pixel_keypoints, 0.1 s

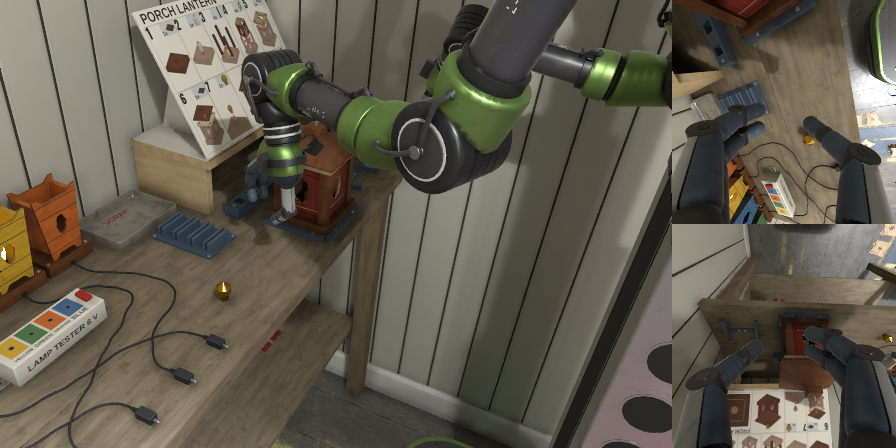R 157 -187 1129, -38 71 59, -30 51 -81, 46, tips 0 -32 146, 12 31 146, -12 31 147. L -120 -33 993, -29 62 73, 55 73 -40, 41, tips 0 30 145, 12 -28 146, -12 -28 146. Base. Camera 668, 6 -83 -55

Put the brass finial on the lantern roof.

R608280500581350498575366502t500500500i500500500m500500500 L442404501439495500415463494t500500500i500500500m500500500
